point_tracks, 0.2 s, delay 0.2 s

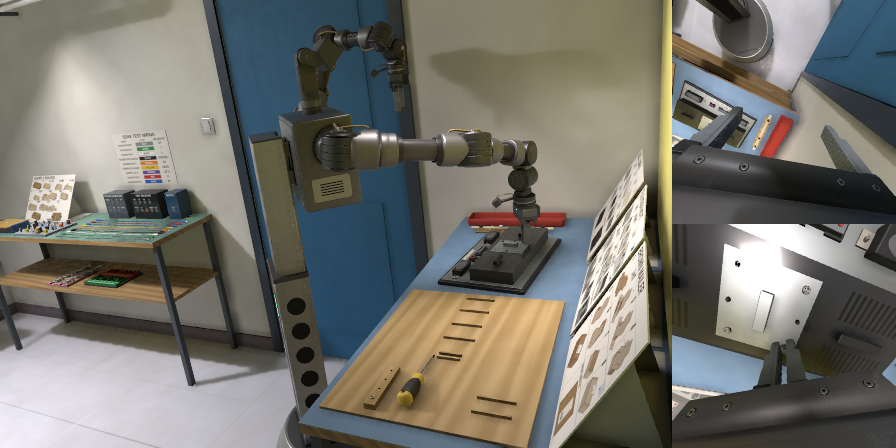R 617 51 1781, 15 94 29, 4 -30 95, 8. L 243 -447 2079, 14 94 30, 24 -33 92, 110. Base. Camera 738, -15 -94 -30
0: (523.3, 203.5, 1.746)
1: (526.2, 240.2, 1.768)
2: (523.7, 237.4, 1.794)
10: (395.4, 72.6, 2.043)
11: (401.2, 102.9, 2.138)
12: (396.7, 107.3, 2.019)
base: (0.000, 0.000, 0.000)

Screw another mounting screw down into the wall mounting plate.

0: (522.9, 203.1, 1.746)
1: (530.0, 239.8, 1.763)
2: (519.4, 237.0, 1.799)
10: (395.4, 72.6, 2.043)
11: (401.1, 102.9, 2.138)
12: (396.7, 107.3, 2.019)
